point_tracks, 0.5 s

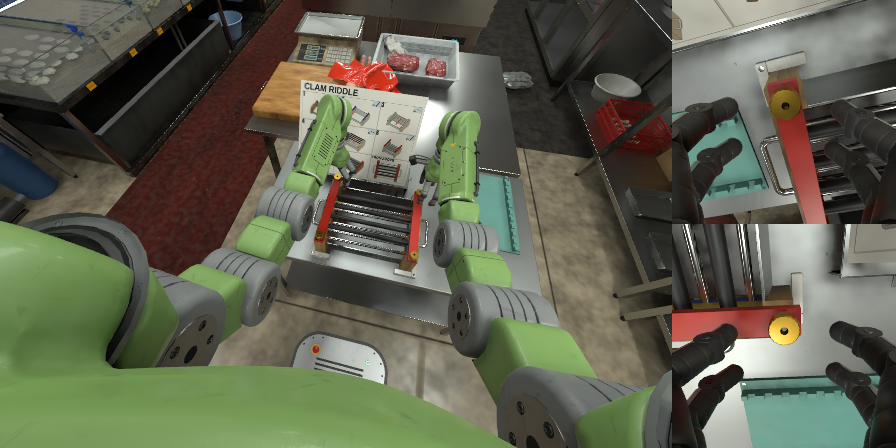R 302 -109 821, 0 50 87, 26 -84 48, 70, tips 19 -43 147, 18 43 147, -18 43 146, -18 -43 146. L -4 -159 849, 0 50 87, 88 41 -24, 70, tips 19 43 147, 18 -43 147, -18 -43 147, -18 43 146. Base. Head 13 60. Camera 789, 0 -50 -87
0: (438.6, 165.2, 0.717)
1: (424.4, 201.1, 0.800)
2: (426.5, 180.4, 0.843)
3: (0.019, -0.043, 0.147)
4: (0.018, 0.043, 0.147)
5: (-0.018, 0.043, 0.146)
6: (-0.018, -0.043, 0.146)
10: (333.4, 151.0, 0.745)
11: (345.3, 181.9, 0.839)
12: (322.5, 172.3, 0.860)
13: (0.019, 0.043, 0.147)
14: (0.018, -0.043, 0.147)
15: (-0.018, -0.043, 0.147)
16: (-0.018, 0.043, 0.146)
base: (0.000, 0.000, 0.000)
head: (0.228, 1.045)

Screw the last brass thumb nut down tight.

0: (464.6, 154.2, 0.664)
1: (448.2, 194.1, 0.746)
2: (445.8, 171.6, 0.790)
5: (-0.018, 0.042, 0.146)
6: (-0.018, -0.042, 0.146)
10: (316.6, 133.8, 0.703)
11: (332.1, 166.9, 0.800)
12: (306.5, 159.9, 0.816)
15: (-0.018, -0.042, 0.147)
16: (-0.018, 0.042, 0.146)
head: (0.226, 1.042)
